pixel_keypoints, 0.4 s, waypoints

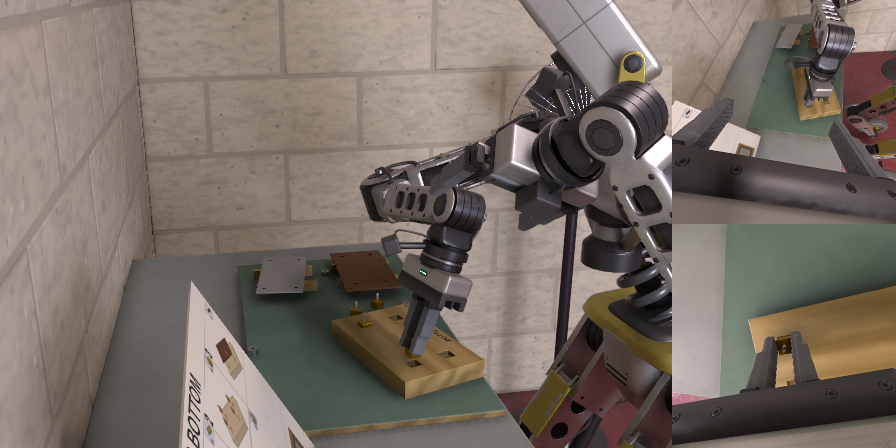R 114 176 1112, -31 94 13, -45 -26 85, 17. L 169 -24 848, -42 32 85, 89 32 32, 110. Base. Camera 585, -2 -95 -31

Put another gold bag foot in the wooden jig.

R602577505579694511572686498 B500500500
